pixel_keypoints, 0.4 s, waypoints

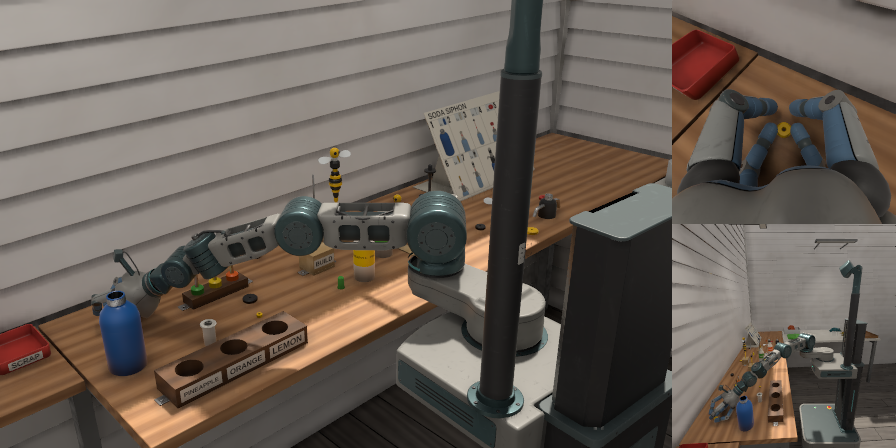R -523 205 1603, -76 44 49, 63 29 72, 32, tips 0 -25 156, 23 0 155, 0 26 156, -26 0 157. Base. Camera 859, -3 -91 -41

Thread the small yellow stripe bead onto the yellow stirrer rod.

R305591495265619499279624492t500500500i499500500m500495498r506500498 B500500500
